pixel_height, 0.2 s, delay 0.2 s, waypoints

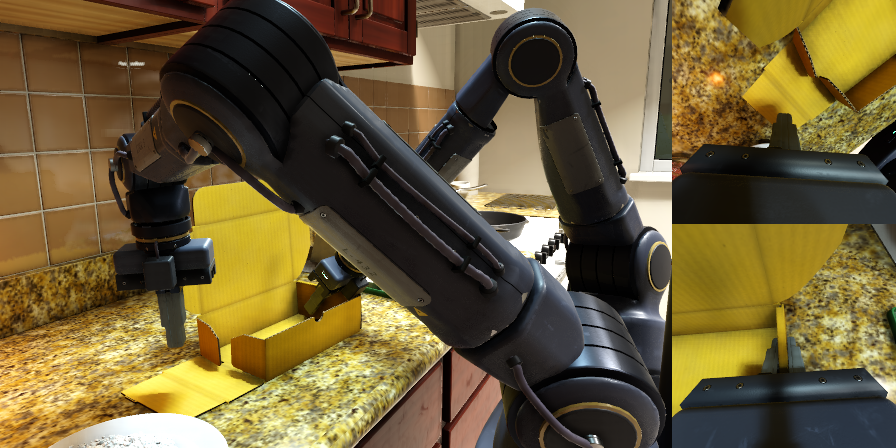R -44 313 885, -52 74 41, 62 0 79, 9. L -210 258 624, 3 100 4, 100 -3 9, 0. Base. Camera 341, 0 19 98, 100 2 0

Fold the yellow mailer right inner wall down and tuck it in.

R314306024500500500491 L154353062495464500501 B500500500
